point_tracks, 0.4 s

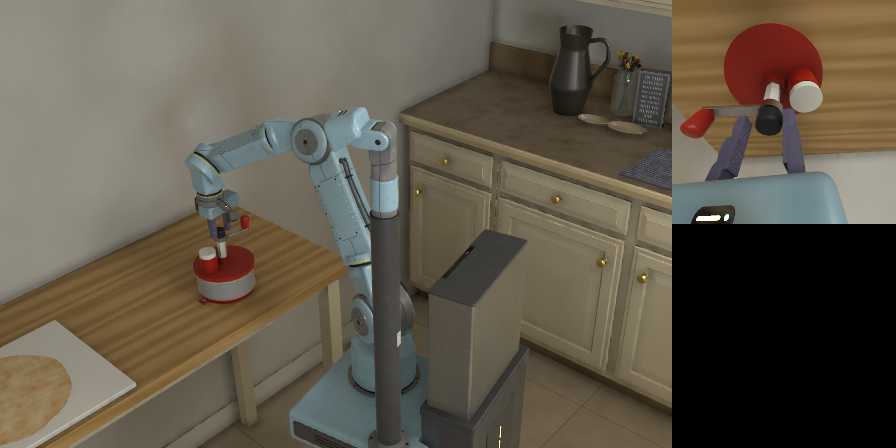R -302 22 2062, 4 86 51, -60 43 -68, 38. Base. Camera 1222, -5 -86 -50
0: (208.5, 189.5, 2.002)
1: (222.3, 226.7, 2.082)
2: (206.0, 236.8, 2.043)
base: (0.000, 0.000, 0.000)

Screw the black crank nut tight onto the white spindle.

0: (214.1, 189.6, 1.998)
1: (218.7, 226.1, 2.084)
2: (220.7, 237.8, 2.035)
